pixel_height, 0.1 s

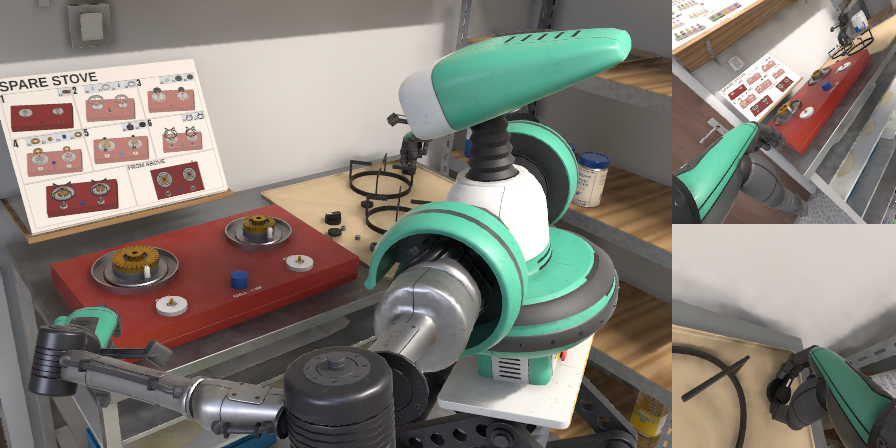R 245 708 1812, -2 100 0, -16 -1 99, 33, tips 15 22 124, 24 69 126, 6 70 125, -10 41 65, -21 39 59. L -284 608 762, -6 92 39, 13 39 -91, 90, tips 15 6 125, 21 -99 126, 4 -99 125, -12 -100 122, -28 -99 104. Base. Camera 729, 2 44 90, 100 -5 0

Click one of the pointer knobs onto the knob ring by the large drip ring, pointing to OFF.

R408165024500500500484t502521495i499489497m500492497r500500497l501500497 L107362120t500500500i500500500m500500500r500500500l500499500
